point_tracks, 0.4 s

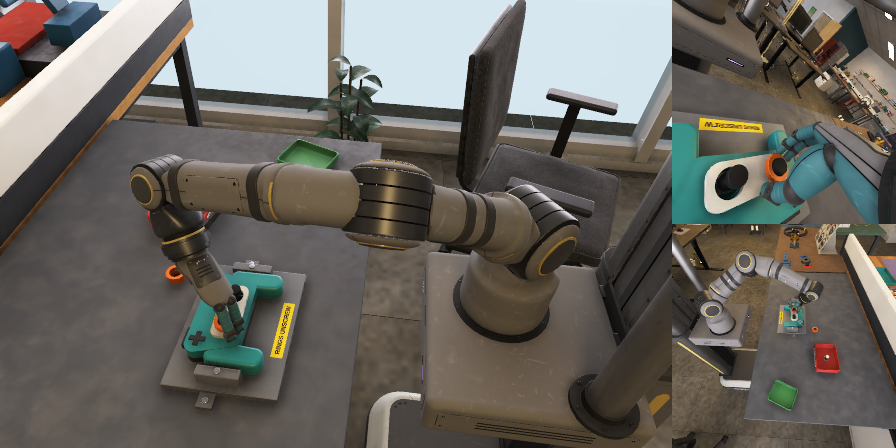R -163 138 743, -1 72 70, 54 59 -60, 39, tips 13 14 105, 20 65 105, 5 65 106. Base. Camera 1560, 1 -72 -70
0: (210.1, 263.0, 0.659)
1: (215.0, 303.4, 0.761)
2: (231.7, 331.9, 0.726)
3: (0.013, 0.014, 0.105)
4: (0.020, 0.065, 0.105)
5: (0.005, 0.065, 0.106)
base: (0.000, 0.000, 0.000)

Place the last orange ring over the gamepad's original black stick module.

0: (206.9, 251.4, 0.646)
1: (211.9, 293.1, 0.749)
2: (229.5, 323.6, 0.712)
3: (0.013, 0.012, 0.105)
4: (0.020, 0.067, 0.105)
5: (0.005, 0.067, 0.106)
